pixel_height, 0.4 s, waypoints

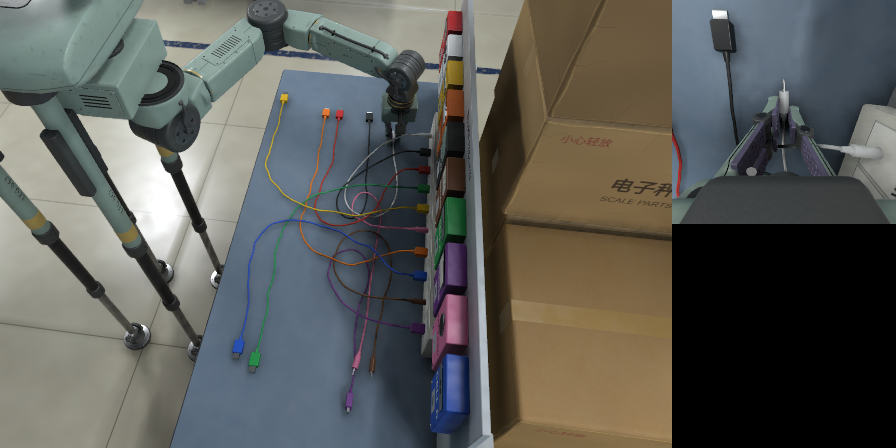R 158 955 940, 0 99 14, 100 0 -2, 11. Base. Camera 975, 0 82 57, 100 0 0

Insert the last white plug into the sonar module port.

R392110078499552499490 B500500500
